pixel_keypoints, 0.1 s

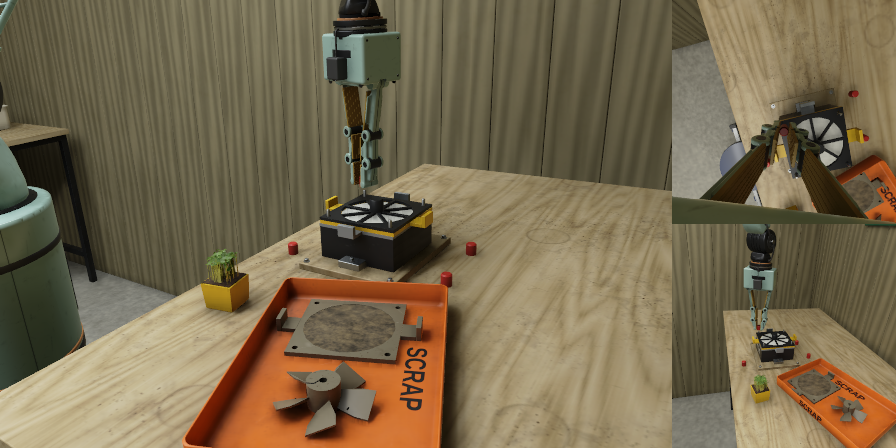R 51 -93 1038, 4 93 35, 56 27 -78, 16. Base. Camera 408, -5 -94 -35

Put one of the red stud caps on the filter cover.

R524324502523423496530426507 B500500500
